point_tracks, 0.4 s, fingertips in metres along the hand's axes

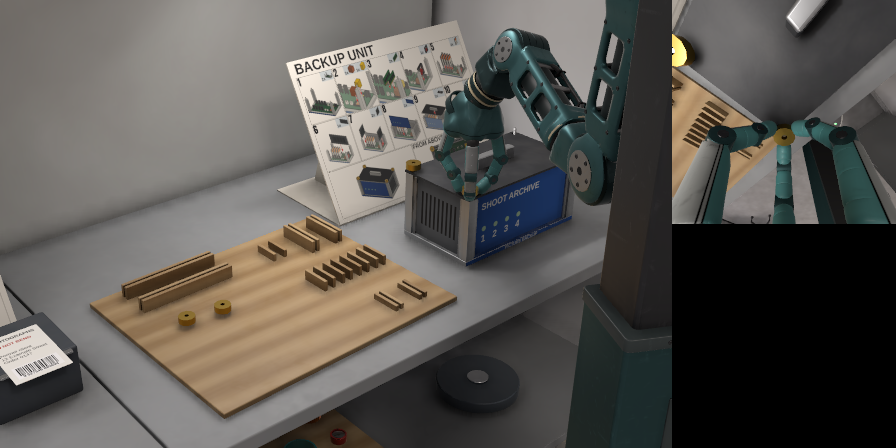R 213 -58 1566, 1 89 45, 78 28 -56, 21, tips 0 -19 150, 16 10 151, -16 9 151. Base. Camera 816, -1 -89 -46
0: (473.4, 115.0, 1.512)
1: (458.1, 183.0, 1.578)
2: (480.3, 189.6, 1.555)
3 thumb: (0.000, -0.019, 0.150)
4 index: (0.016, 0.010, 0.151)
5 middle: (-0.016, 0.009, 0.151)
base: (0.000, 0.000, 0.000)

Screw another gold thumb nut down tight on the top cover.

0: (473.1, 115.0, 1.511)
1: (456.0, 183.9, 1.573)
2: (481.9, 187.9, 1.559)
4 index: (0.017, 0.009, 0.151)
5 middle: (-0.017, 0.010, 0.151)
